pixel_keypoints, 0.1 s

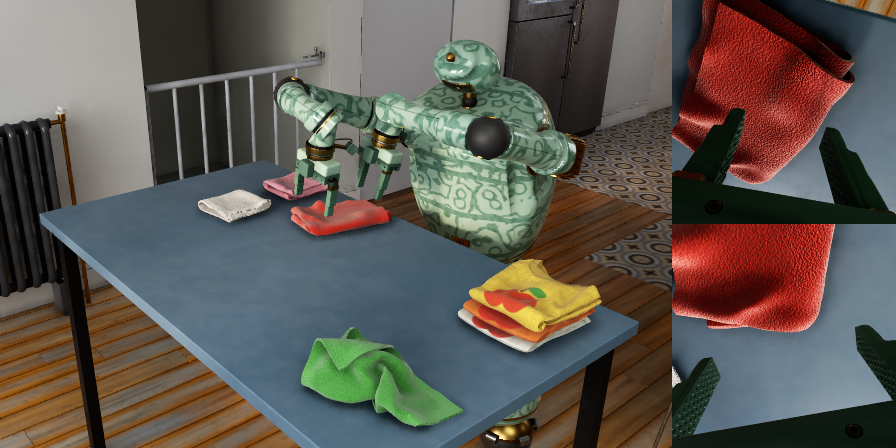R -55 -58 1796, -13 85 50, 63 46 -62, 108. L 85 -90 1868, -26 87 42, 62 48 -62, 60. Base. Camera 1553, 0 -92 -40

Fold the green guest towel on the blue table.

R478387496457438495489472494 L555373488553449487531429488 B500500500
